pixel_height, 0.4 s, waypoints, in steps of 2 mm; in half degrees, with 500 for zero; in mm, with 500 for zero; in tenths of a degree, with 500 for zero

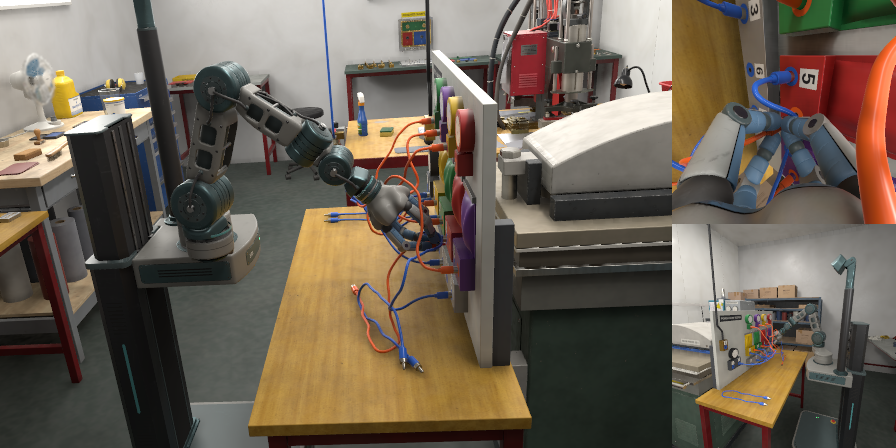R 166 531 1253, 73 68 -3, 45 -51 -73, 6, tips 0 -17 154, 7 0 159, 0 8 159, -19 0 156. Base. Camera 1522, -3 36 93, 100 7 0

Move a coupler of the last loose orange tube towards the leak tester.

R429237496499499497494t500531478i449500445m500449446r547500458 B500500500
